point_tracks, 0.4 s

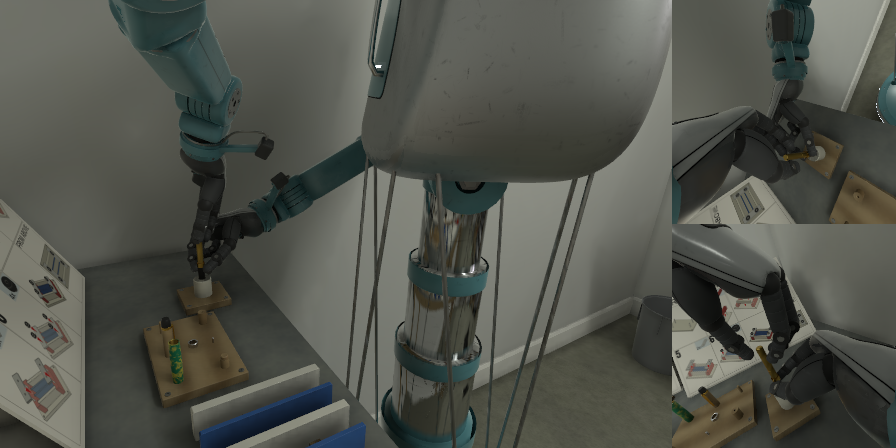R -219 68 677, -14 72 -68, -99 -8 12, 0, tips 15 35 124, 16 56 125, 7 45 62. L -214 15 654, -22 97 4, 19 8 -98, 17, tips 15 -31 125, 23 -63 125, 7 -63 125. Base. Camera 1157, 3 -94 -33
0: (224.8, 213.0, 0.759)
1: (206.8, 265.1, 0.676)
2: (195.2, 264.0, 0.679)
3: (0.015, 0.035, 0.124)
4: (0.016, 0.056, 0.125)
5: (0.007, 0.045, 0.062)
10: (215.5, 157.8, 0.649)
11: (197.7, 233.6, 0.636)
12: (200.8, 231.1, 0.672)
13: (0.015, -0.031, 0.125)
14: (0.023, -0.063, 0.125)
15: (0.007, -0.063, 0.125)
base: (0.000, 0.000, 0.000)

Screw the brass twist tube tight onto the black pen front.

0: (224.8, 212.9, 0.759)
1: (206.7, 265.0, 0.677)
2: (195.1, 263.8, 0.679)
3: (0.017, 0.055, 0.117)
4: (0.020, 0.039, 0.118)
10: (192.0, 156.3, 0.655)
11: (205.8, 231.4, 0.645)
12: (189.1, 232.7, 0.663)
13: (0.016, -0.031, 0.125)
